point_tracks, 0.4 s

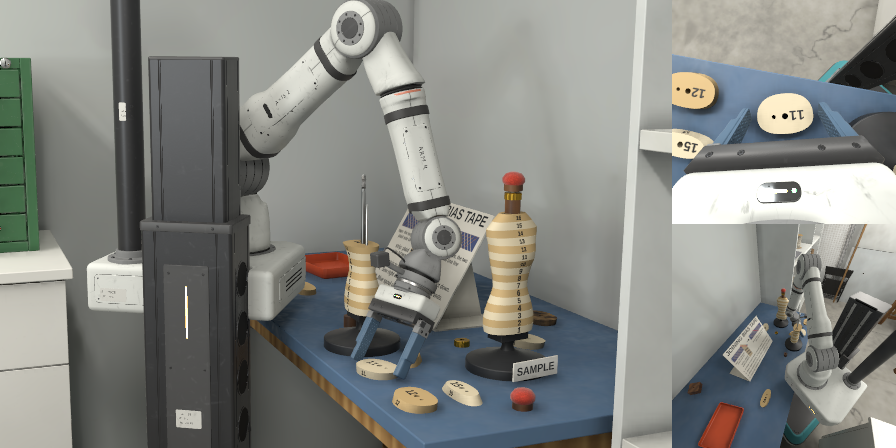R 70 222 1554, -43 89 -18, -61 -14 78, 97. Base. Camera 495, 1 -99 -17
0: (409.3, 293.9, 1.575)
1: (402.7, 370.1, 1.508)
2: (355.9, 352.1, 1.600)
base: (0.000, 0.000, 0.000)

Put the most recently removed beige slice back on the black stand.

0: (409.3, 293.9, 1.575)
1: (390.9, 365.6, 1.529)
2: (366.5, 356.2, 1.577)
